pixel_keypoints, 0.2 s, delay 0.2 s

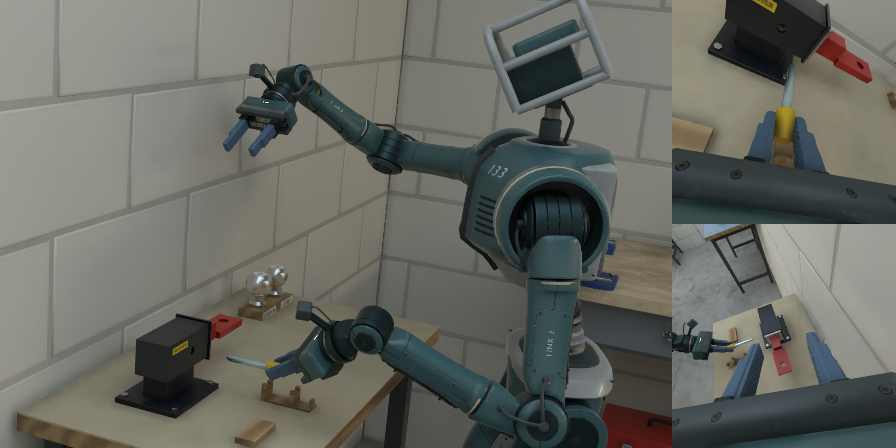R -182 -150 1933, -47 69 -55, -85 -19 48, 51. L -100 246 1709, -75 37 55, 38 -43 82, 21. Base. Camera 733, 9 -97 -24

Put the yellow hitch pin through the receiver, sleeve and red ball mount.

R437326500 L466673490418698488411712493 B500500500
